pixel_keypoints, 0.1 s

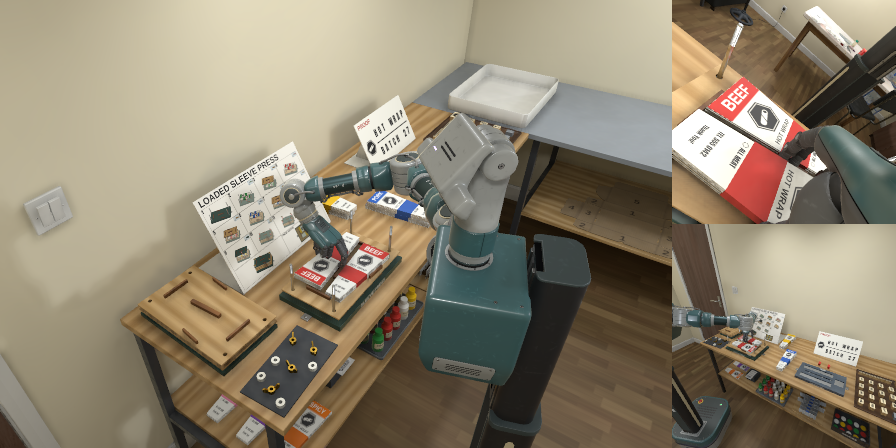R -18 95 1485, 1 79 62, 83 33 -44, 66, tips 15 6 124, 23 87 126, 6 88 125, -11 43 56, -22 42 51. Base. Camera 1062, 0 -79 -61

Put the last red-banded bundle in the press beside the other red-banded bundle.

R492502502483543500503556504t501525497i499488500m499486498r500500500l500500500 B500500500
